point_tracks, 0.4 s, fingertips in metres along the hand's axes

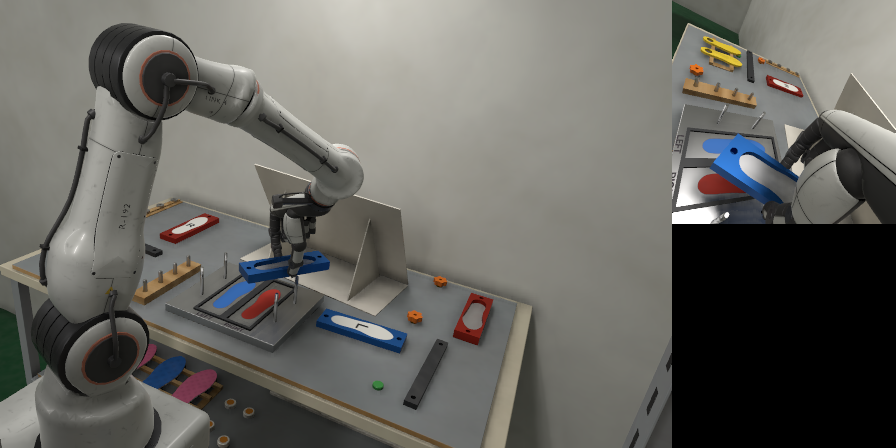R -112 82 1143, -12 90 42, -50 -42 76, 31, tips 21 31 176, 21 103 178, 9 64 89, -14 61 79, -31 60 72. Base. Camera 683, 11 -91 -39
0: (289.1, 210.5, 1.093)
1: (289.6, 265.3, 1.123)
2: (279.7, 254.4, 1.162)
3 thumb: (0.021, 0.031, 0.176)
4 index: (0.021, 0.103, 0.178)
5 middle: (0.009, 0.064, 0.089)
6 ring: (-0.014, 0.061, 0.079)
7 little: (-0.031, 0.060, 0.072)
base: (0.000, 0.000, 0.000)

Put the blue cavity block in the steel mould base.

0: (264.3, 208.5, 1.107)
1: (265.1, 260.7, 1.145)
2: (254.6, 254.1, 1.165)
3 thumb: (0.025, 0.069, 0.165)
4 index: (0.027, 0.066, 0.167)
6 ring: (-0.014, 0.062, 0.079)
